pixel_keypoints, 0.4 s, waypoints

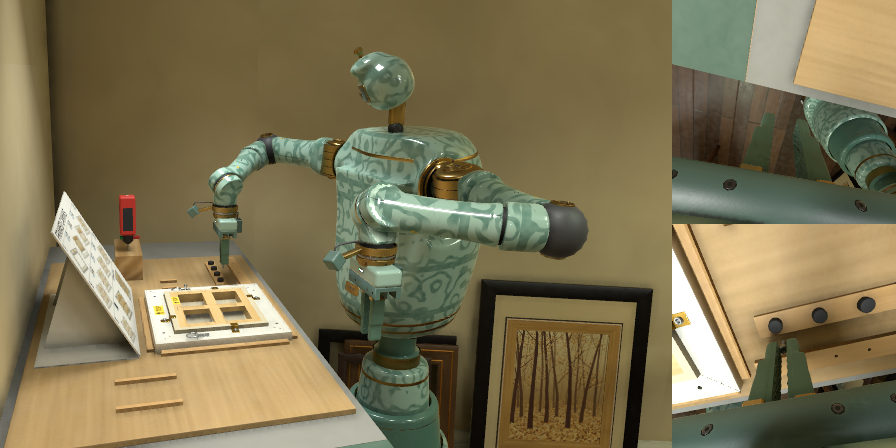R -308 97 1713, -6 97 22, -34 -23 91, 8. L 59 179 1057, -5 97 22, -36 -23 91, 21. Base. Camera 1450, 5 -97 -22

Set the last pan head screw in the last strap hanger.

R383502410383572412381569409 L538555500529649500538662500 B500500500
